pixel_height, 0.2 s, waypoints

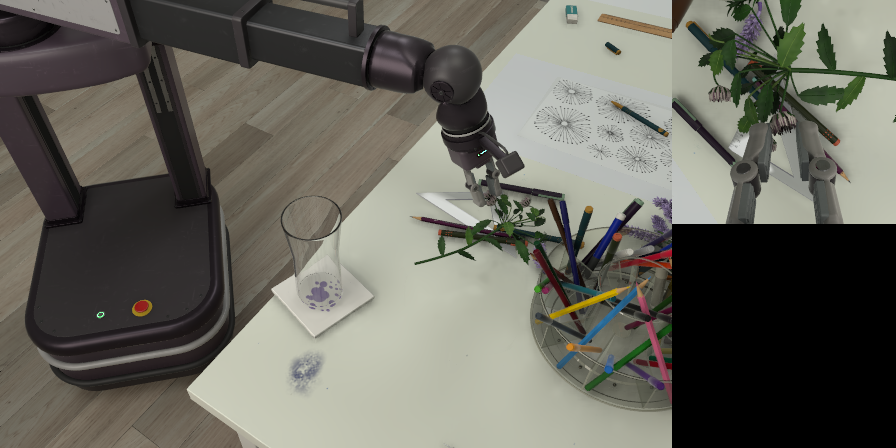R 178 652 655, 31 94 -11, -85 22 -49, 15. Camera 771, -4 73 68, 100 5 0

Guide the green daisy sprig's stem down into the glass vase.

R474176127517492484485
